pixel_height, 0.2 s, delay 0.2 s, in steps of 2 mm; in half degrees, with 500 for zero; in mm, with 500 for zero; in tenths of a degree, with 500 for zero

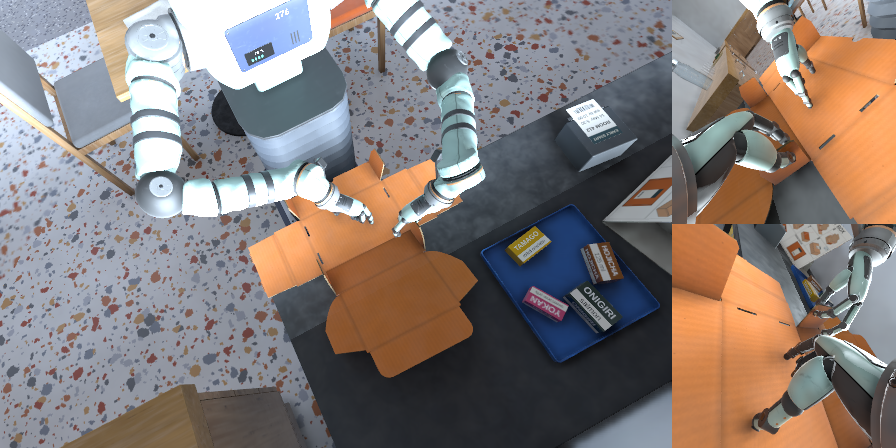R -60 890 383, 1 100 0, 94 -1 -34, 57, tips 11 -9 102, 15 84 105, 5 37 62. L 84 841 345, 7 100 3, 89 -8 44, 16, tips 12 -37 104, 19 -47 101, 4 -85 105. Base. Camera 1682, -11 92 38, 99 12 0

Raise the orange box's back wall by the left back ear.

R353218392500500501484t497504500i501489502m501500500 L402209408508514483486t505487494i498514492 B500500500
